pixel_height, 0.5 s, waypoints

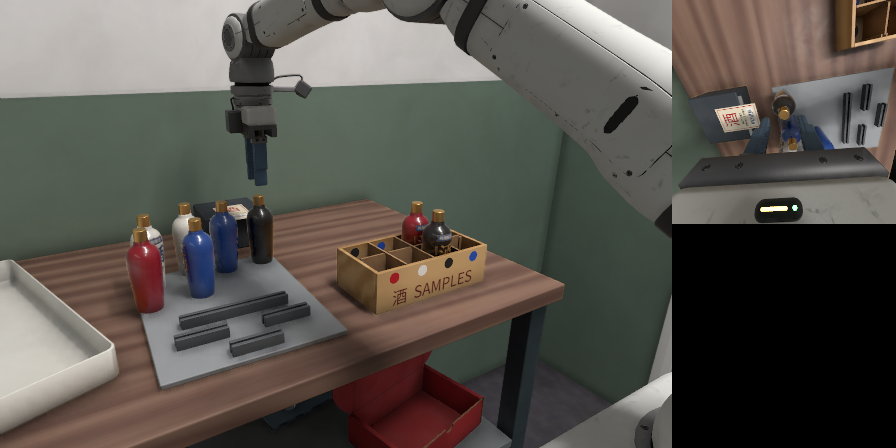R -139 192 797, 0 100 0, 40 0 -92, 40. Base. Camera 363, 0 33 94, 100 0 0

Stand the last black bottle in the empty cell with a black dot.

R258197129 B500500500
